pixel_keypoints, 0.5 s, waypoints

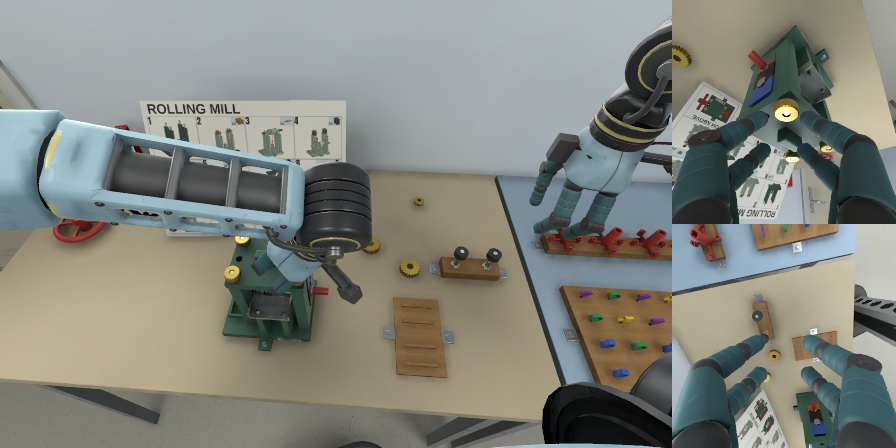R 307 -14 467, 0 62 79, -24 76 -60, 36, tips 19 -26 131, 19 26 131, -19 26 131, -19 -26 131. L -70 58 498, -31 32 89, -69 57 -45, 30, tips 19 23 131, 19 -23 131, -19 -22 130, -19 22 131. Base. Camera 1486, 0 -62 -78

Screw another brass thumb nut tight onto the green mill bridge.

R770381500711460503718508497t500500500i500500500m500500500r500500500 L477477565459592465442551479t500501501i500500500m500499501r500501500 B500500500
